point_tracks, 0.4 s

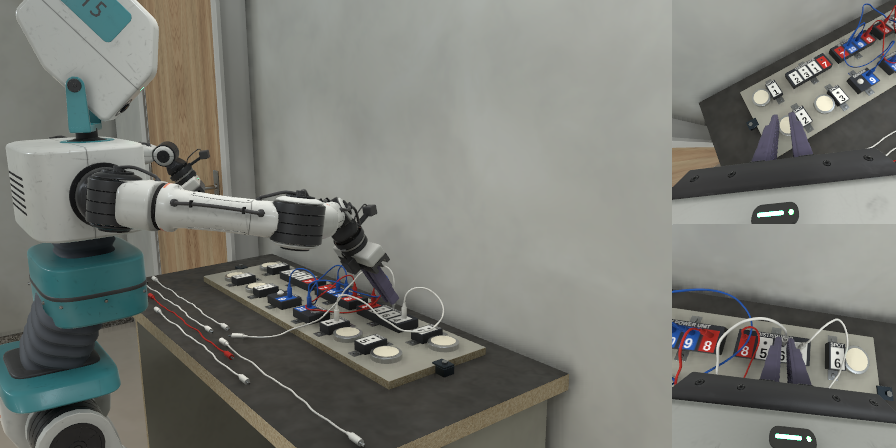R 124 167 1461, 50 72 48, 56 16 -81, 10. L -320 3 1826, 59 76 27, 19 20 -96, 19. Base. Camera 554, -3 -98 -21
0: (364.1, 259.5, 1.403)
1: (384.7, 293.9, 1.473)
2: (393.0, 297.2, 1.449)
10: (197.2, 191.7, 1.793)
11: (224.3, 225.4, 1.807)
12: (223.9, 222.7, 1.844)
base: (0.000, 0.000, 0.000)

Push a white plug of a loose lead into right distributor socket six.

0: (364.3, 261.1, 1.403)
1: (386.2, 296.1, 1.469)
2: (391.7, 298.3, 1.453)
10: (197.1, 191.8, 1.793)
11: (224.1, 225.4, 1.807)
12: (223.8, 222.8, 1.844)
